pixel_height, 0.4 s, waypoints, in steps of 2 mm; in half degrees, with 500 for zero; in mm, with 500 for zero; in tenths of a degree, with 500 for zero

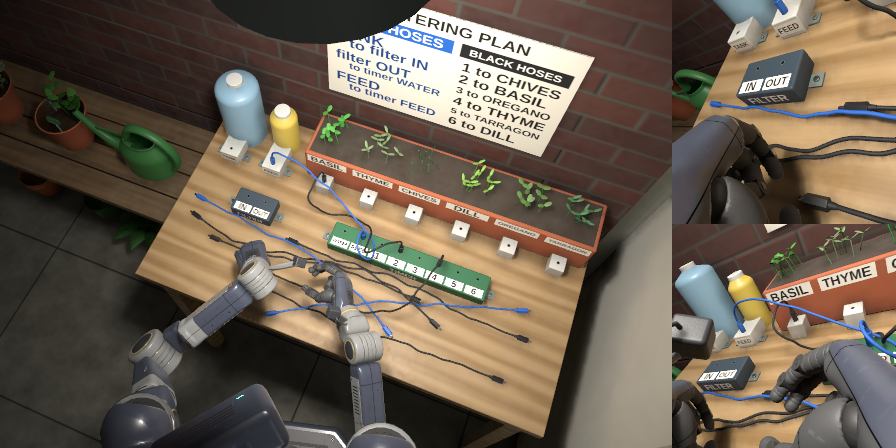R -83 1399 504, -79 49 38, 42 -4 91, 29, tips 15 25 124, 24 69 125, 6 69 125, -10 41 66, -22 39 60. L -211 1469 567, 0 100 -1, 30 0 -95, 13, tips 18 -27 107, 17 -67 108, 6 -44 74, -10 -40 66, -22 -39 59. Base. Camera 2372, -1 91 42, 100 2 0

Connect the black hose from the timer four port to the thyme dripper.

R310279482500501500501t500500500i500499500m500500500r500500500l501500500 L265272422501498499501t500500500i500500500m500500501r500500500l500500500
